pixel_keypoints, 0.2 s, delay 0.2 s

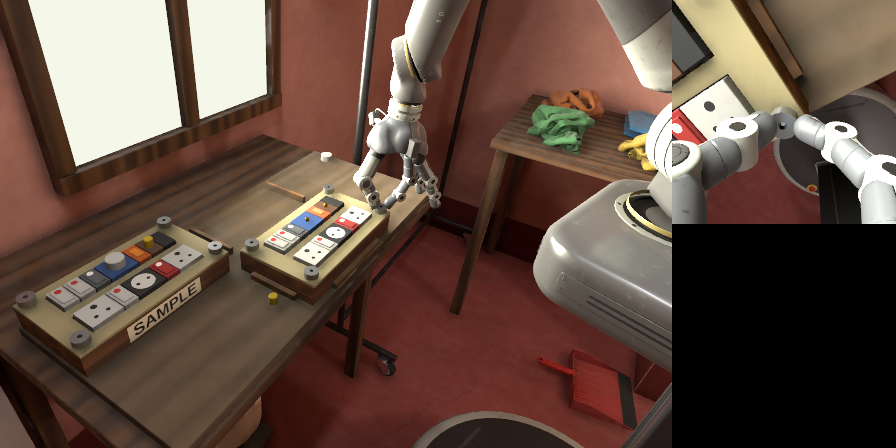R 95 -51 919, -16 84 52, 91 -8 41, 12, tips 0 -17 174, 30 111 167, 0 18 177, -30 110 168. Camera 566, 7 -82 -57

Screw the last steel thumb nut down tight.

R559383500541461511550467488t500501500i500499501m500494499r500500500
